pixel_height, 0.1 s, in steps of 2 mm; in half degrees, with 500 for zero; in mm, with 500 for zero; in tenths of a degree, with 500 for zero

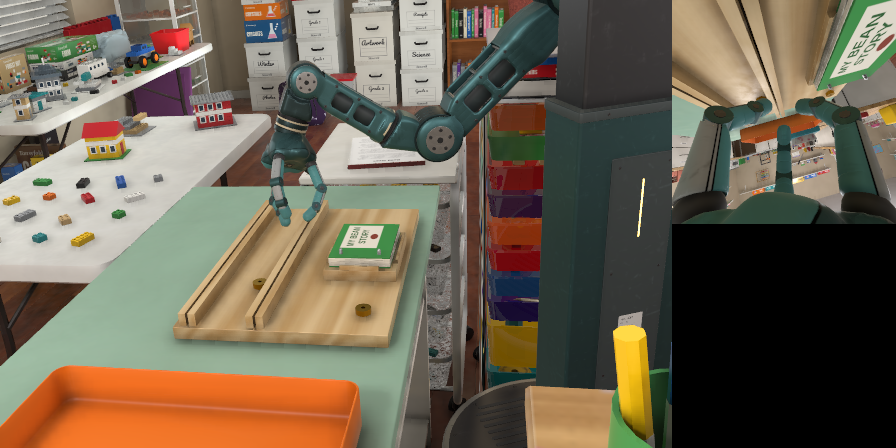R -113 464 1155, 3 76 -65, 62 -52 -59, 33, tips 0 -25 152, 21 12 152, -22 13 153. Base. Camera 1340, -3 39 92, 100 8 0

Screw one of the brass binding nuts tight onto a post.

R284215439513488506501t500500500i500500500m500500500 B500500500
